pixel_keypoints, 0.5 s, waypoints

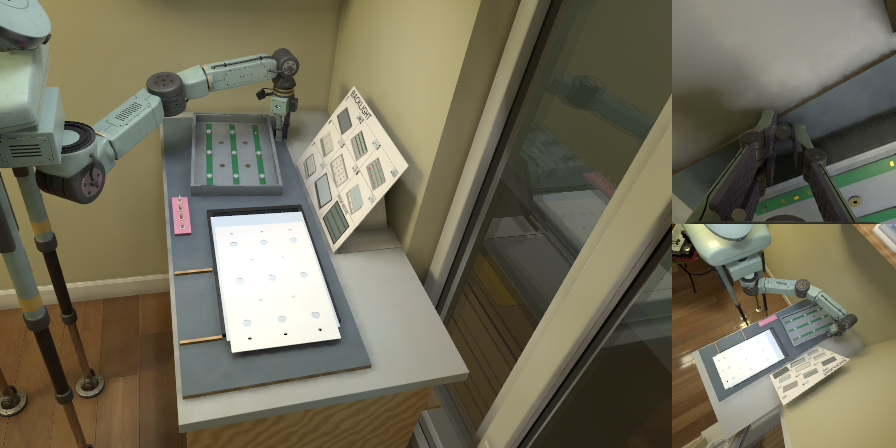R -183 -293 1726, -13 77 63, -24 59 -77, 15. Base. Camera 913, 13 -77 -63

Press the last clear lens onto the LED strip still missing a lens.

R446316500445363498442368502 B500500500
